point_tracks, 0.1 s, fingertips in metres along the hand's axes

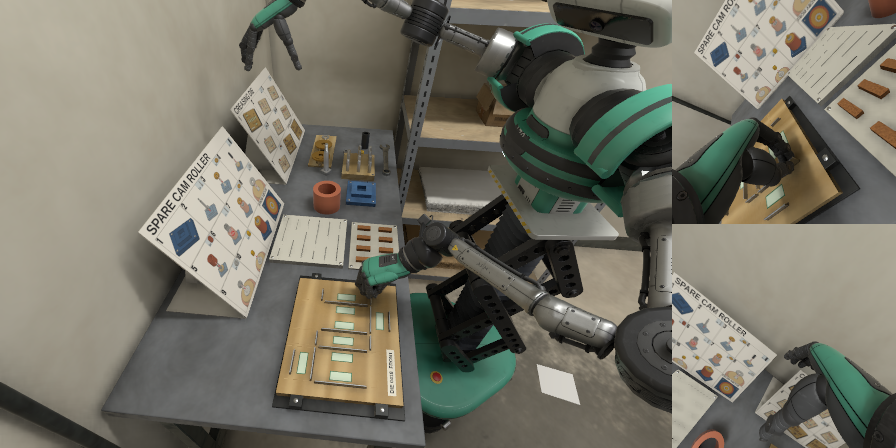R -148 -372 725, 0 74 67, -100 0 1, 96, tips 15 -12 123, 21 106 124, 4 106 125, -13 107 122, -28 104 102. L 84 161 731, -12 80 58, 98 17 -4, 0, tips 15 -40 124, 23 -53 125, 9 -52 125, -10 -43 56, -22 -42 51. Base. Camera 657, 3 -73 -68
0: (263.7, 1.3, 0.645)
1: (296.5, 63.9, 0.725)
2: (247.0, 63.9, 0.725)
3 thumb: (0.015, -0.012, 0.123)
4 index: (0.021, 0.106, 0.124)
5 middle: (0.004, 0.106, 0.125)
6 ring: (-0.013, 0.107, 0.122)
7 little: (-0.028, 0.104, 0.102)
10: (380.8, 253.3, 0.661)
11: (374.8, 292.1, 0.730)
12: (366.4, 290.6, 0.731)
13 thumb: (0.015, -0.040, 0.124)
14 index: (0.023, -0.053, 0.125)
15 middle: (0.009, -0.052, 0.125)
16 ring: (-0.010, -0.043, 0.056)
17 little: (-0.022, -0.042, 0.051)
base: (0.000, 0.000, 0.000)

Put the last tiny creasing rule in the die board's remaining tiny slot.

0: (263.7, 1.3, 0.645)
1: (296.5, 63.9, 0.725)
2: (247.0, 63.9, 0.726)
10: (380.6, 255.3, 0.659)
11: (374.9, 292.8, 0.731)
12: (366.4, 291.3, 0.732)
13 thumb: (0.015, -0.056, 0.118)
14 index: (0.021, -0.046, 0.122)
15 middle: (0.006, -0.041, 0.119)
16 ring: (-0.011, -0.043, 0.056)
17 little: (-0.021, -0.041, 0.052)
